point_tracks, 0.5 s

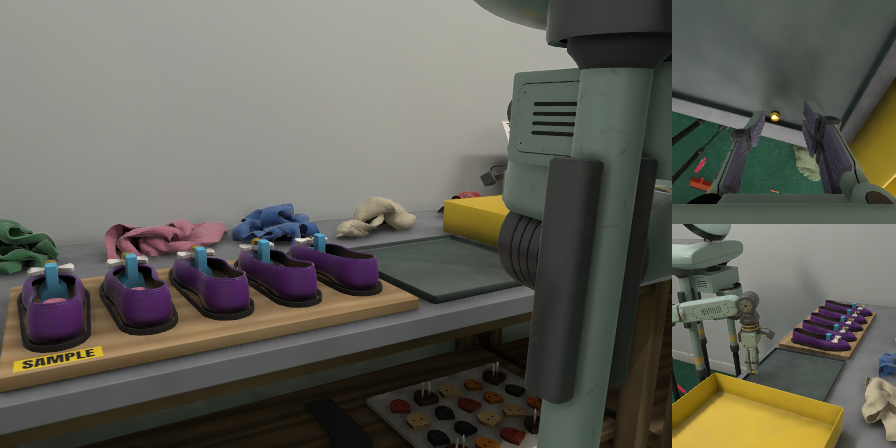R 332 50 963, -1 98 21, 69 -15 71, 49. Base. Camera 1131, 1 -98 -21
0: (526.4, 184.4, 0.938)
1: (512.0, 254.6, 0.939)
2: (529.0, 247.6, 0.988)
base: (0.000, 0.000, 0.000)

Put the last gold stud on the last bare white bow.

0: (527.5, 189.1, 0.937)
1: (513.3, 259.4, 0.938)
2: (530.3, 252.1, 0.987)
